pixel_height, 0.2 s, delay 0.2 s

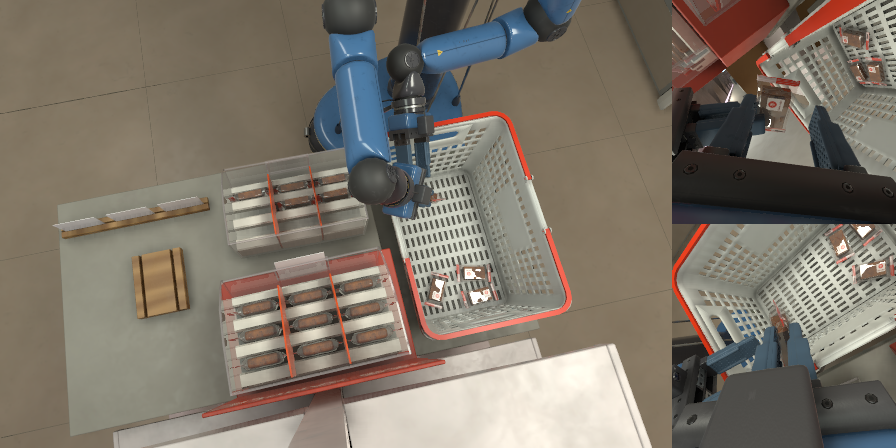R 175 884 300, 53 83 16, -21 32 -92, 13. L 165 909 359, 12 41 -90, 66 65 38, 56. Base. Camera 1210, 0 96 27, 100 0 0

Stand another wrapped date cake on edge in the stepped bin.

R394201371489491511499 L417189275520521484500 B500500500
